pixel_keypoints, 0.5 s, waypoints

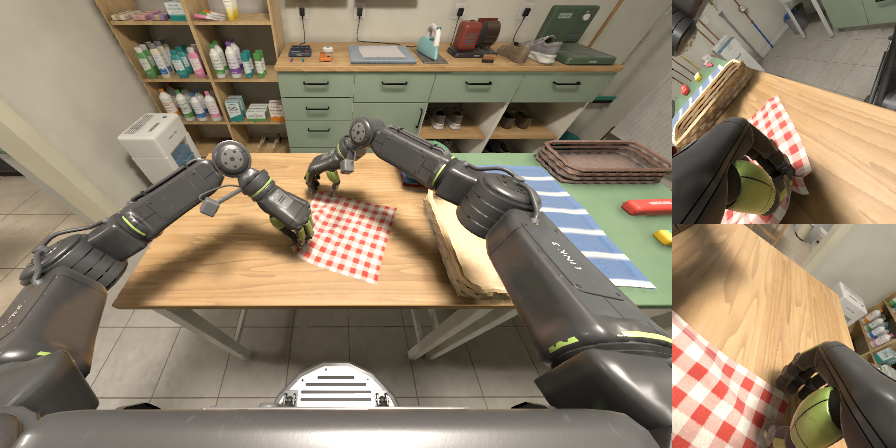R -39 -98 664, -3 62 78, -96 -25 16, 39, tips 15 20 124, 21 74 126, 4 74 125, -13 74 122, -27 76 110. L -95 41 537, 7 65 75, -92 -25 30, 0, tips 13 -48 120, 19 -56 126, 4 -53 124, -13 -49 122, -28 -51 109. Base. Head 0 50. Camera 478, 0 -64 -77

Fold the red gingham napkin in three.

R485404516497458513476450515t500499501i500499500m500500500r500500500l500500500 L448471500456522500463526500t505477487i501520491m501507497r500499500l500499500 B500500500
